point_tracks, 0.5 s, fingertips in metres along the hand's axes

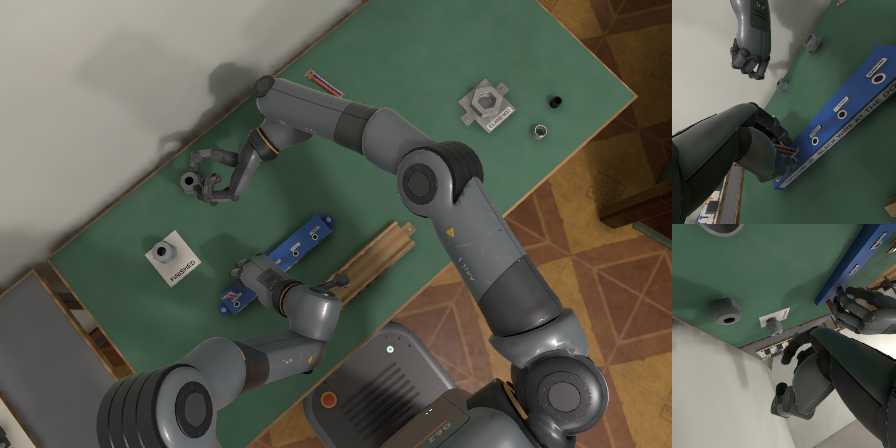R -268 -83 940, -99 8 -15, 2 92 40, 16, tips 17 24 108, 26 69 109, 6 44 75, -13 40 67. L -155 114 1008, -34 30 89, 67 75 0, 17, tips 17 -31 124, 25 -64 125, 6 -64 125, -14 -63 121. Camera 1057, -1 -18 -98
0: (255.5, 173.9, 0.957)
1: (188.8, 169.0, 0.933)
2: (191.3, 187.4, 0.947)
3 thumb: (0.017, 0.024, 0.108)
4 index: (0.026, 0.069, 0.109)
5 middle: (0.006, 0.044, 0.075)
6 ring: (-0.013, 0.040, 0.067)
10: (270.2, 266.5, 0.901)
11: (262.9, 287.3, 1.007)
12: (250.6, 273.4, 1.008)
13 thumb: (0.017, -0.031, 0.124)
14 index: (0.025, -0.064, 0.125)
15 middle: (0.006, -0.064, 0.125)
16 ring: (-0.014, -0.063, 0.121)

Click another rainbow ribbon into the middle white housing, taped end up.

0: (258.7, 172.4, 0.959)
1: (192.2, 163.1, 0.927)
2: (193.7, 182.5, 0.947)
3 thumb: (0.017, 0.021, 0.108)
4 index: (0.026, 0.071, 0.109)
6 ring: (-0.013, 0.040, 0.066)
10: (270.3, 265.1, 0.889)
11: (267.3, 291.2, 0.996)
12: (246.0, 267.3, 0.996)
13 thumb: (0.017, -0.017, 0.124)
14 index: (0.026, -0.077, 0.125)
15 middle: (0.006, -0.077, 0.125)
16 ring: (-0.015, -0.077, 0.121)
